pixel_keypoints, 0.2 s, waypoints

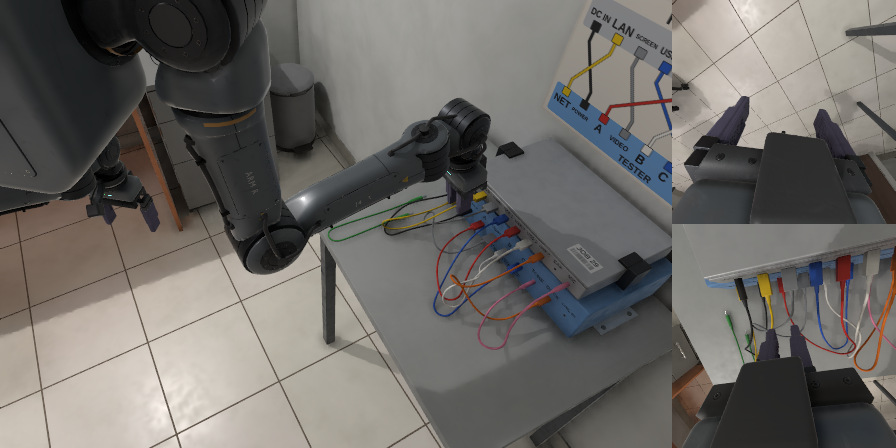R 244 -45 920, 19 55 81, 44 69 -57, 20. L -450 -8 1022, -1 64 77, 98 15 -12, 94. Base. Camera 1604, 1 -64 -77

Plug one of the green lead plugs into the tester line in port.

R581370552578421546589440547 L277436499321499499273487499 B500500500
